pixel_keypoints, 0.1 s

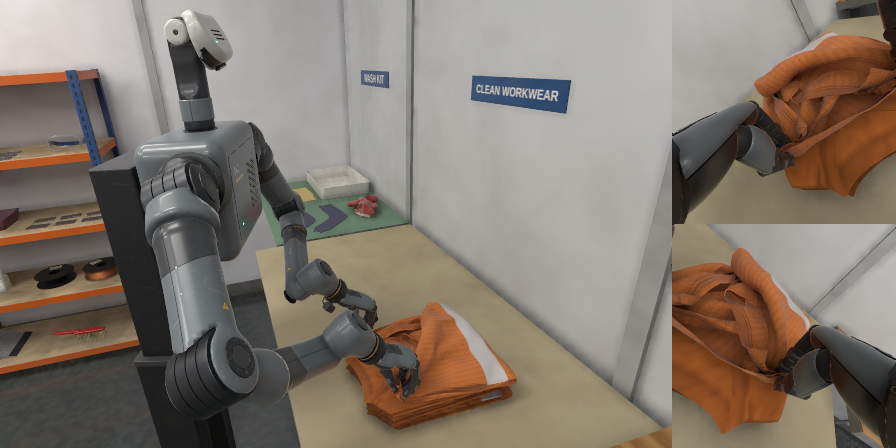R 145 362 932, 14 91 39, 95 -23 20, 2, tips 15 34 125, 24 51 125, 6 54 126, -13 48 121. L 78 291 1120, 12 91 39, -96 21 -20, 1, tips 16 -34 124, 24 -51 125, 6 -52 125, -13 -48 121. Base. Camera 791, -6 -92 -38

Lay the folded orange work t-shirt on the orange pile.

R557676500558741500564738499t503518494i499491497m500493497r499501500 L522604502524660502528659500t502485495i499510496m500504498r500501500 B500500500
